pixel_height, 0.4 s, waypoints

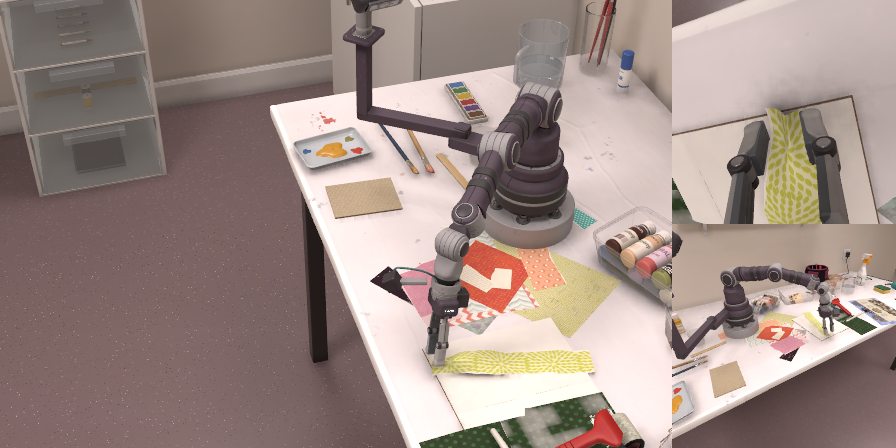R 129 1263 1236, -11 97 -22, -26 18 95, 23. Camera 1302, -1 63 78, 100 2 0

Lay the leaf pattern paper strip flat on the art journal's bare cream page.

R434348041501500499477
